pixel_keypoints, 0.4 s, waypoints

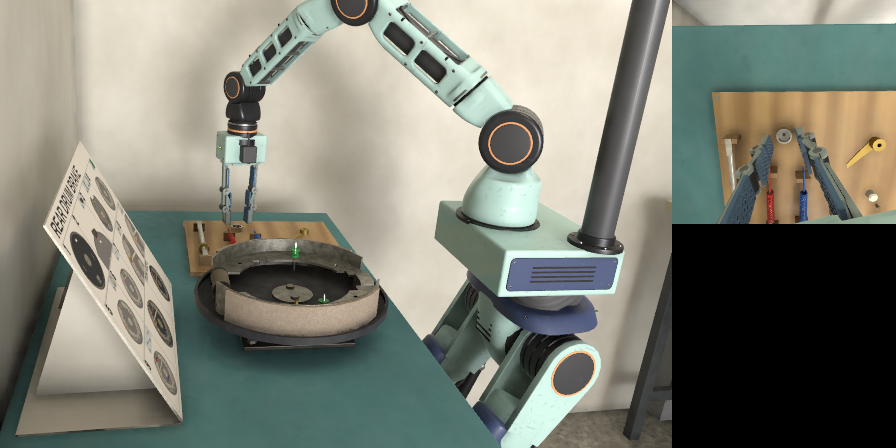R -220 -23 1503, -10 94 31, 87 -7 49, 37. Base. Camera 514, 9 -94 -32

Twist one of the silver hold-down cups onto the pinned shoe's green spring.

R403414503390492504411491502 B500500500
